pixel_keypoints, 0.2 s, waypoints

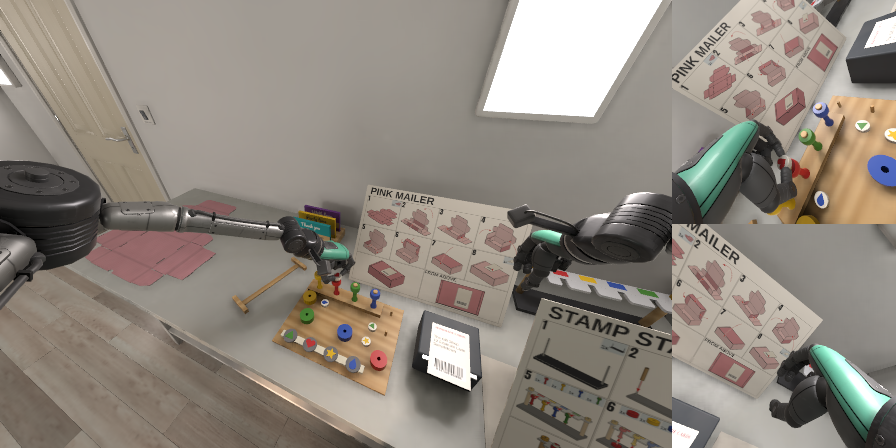R 379 102 460, 0 81 59, 45 -53 72, 35, tips 15 22 124, 24 72 125, 6 72 125, -10 40 66, -22 39 60. L 5 148 635, 2 80 60, -83 35 -44, 8, tips 17 -30 107, 18 -62 108, 6 -45 63, -10 -43 56, -22 -42 51. Base. Head 9 31. Camera 570, -1 -81 -58

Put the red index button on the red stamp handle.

R721503501689591496685560505t500500500i500501501m500501500r500500500l500500500 L500529497497580500504575494t499497498i501508496m500500500r500500500l501501501 B500500500 E500500
